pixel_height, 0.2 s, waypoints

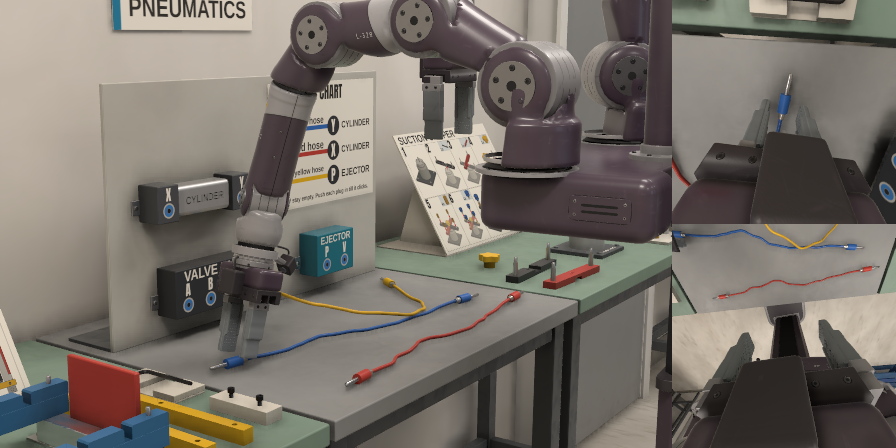R 177 142 1594, 0 100 0, 54 0 84, 94. L -148 458 1471, -18 97 -18, -71 0 70, 39. Base. Camera 488, 0 18 98, 100 0 0

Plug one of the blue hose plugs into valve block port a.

R448128346 L237356014500500500500 B500500500
